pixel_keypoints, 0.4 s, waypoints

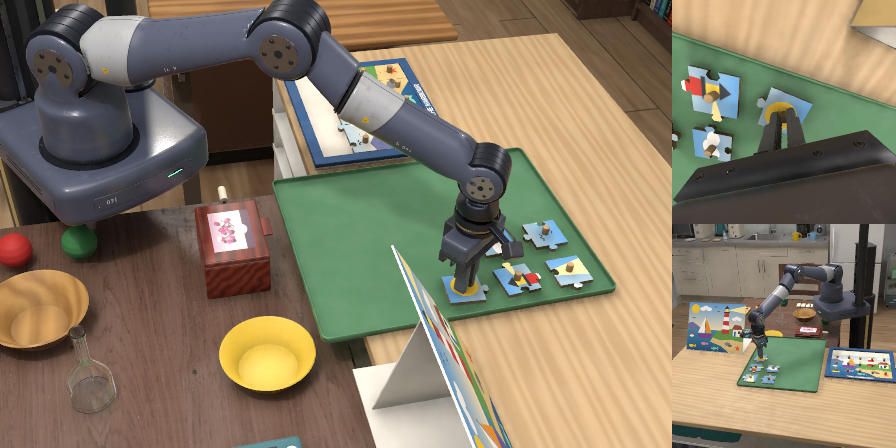R 208 93 1391, -3 75 66, -65 49 -58, 10. Base. Camera 1011, 3 -75 -66

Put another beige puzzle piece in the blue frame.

R638484491631563489624573493 B500500500
